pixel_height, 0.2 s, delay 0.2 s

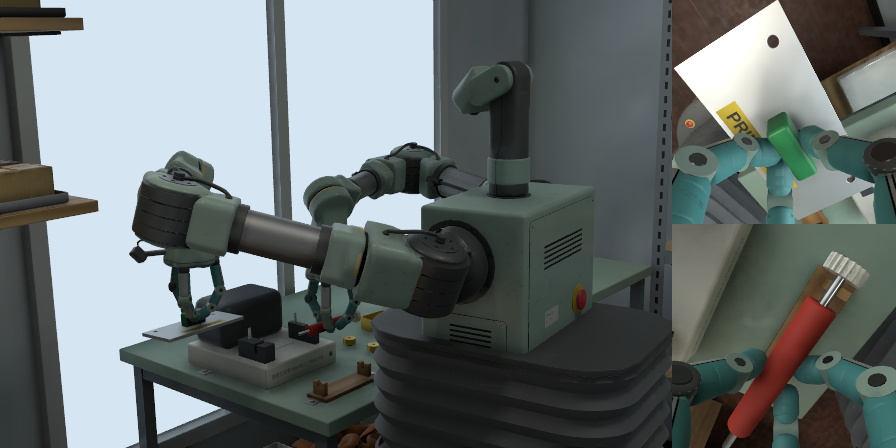R -23 534 1643, 0 100 0, 75 1 -67, 18, tips 0 -22 146, 12 9 144, -12 9 144. L -256 462 1497, 0 100 1, -74 0 67, 10, tips 0 19 146, 6 -7 142, -7 -7 142. Base. Camera 658, -1 20 98, 100 3 0

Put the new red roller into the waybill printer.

R291313122500501499485t500514494i496489496m504490496 L194313197500500500490t500484492i492508494m508508494 B500500500
